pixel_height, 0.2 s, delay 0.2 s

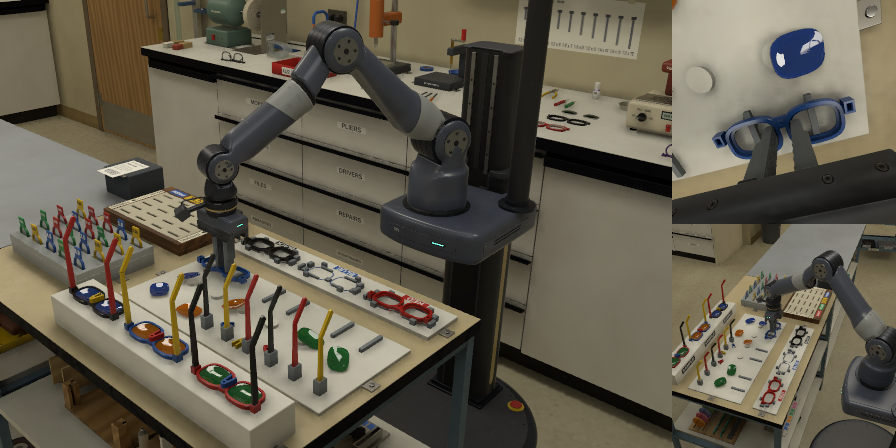R -231 707 1371, 1 100 0, -74 1 67, 18. Base. Camera 730, 0 41 91, 100 -1 0

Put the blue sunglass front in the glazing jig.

R247253049500500500494
